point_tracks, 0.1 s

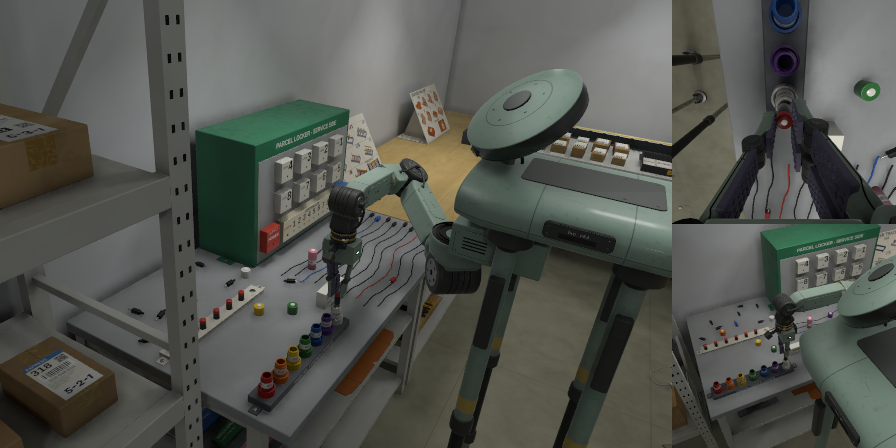R 6 167 1352, -8 90 43, -88 -27 40, 14. Base. Camera 857, 8 -90 -43
0: (341.3, 246.9, 1.300)
1: (343.4, 290.1, 1.345)
2: (331.7, 285.8, 1.359)
base: (0.000, 0.000, 0.000)

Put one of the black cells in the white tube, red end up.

0: (340.9, 251.2, 1.305)
1: (342.3, 293.7, 1.351)
2: (331.9, 289.9, 1.364)
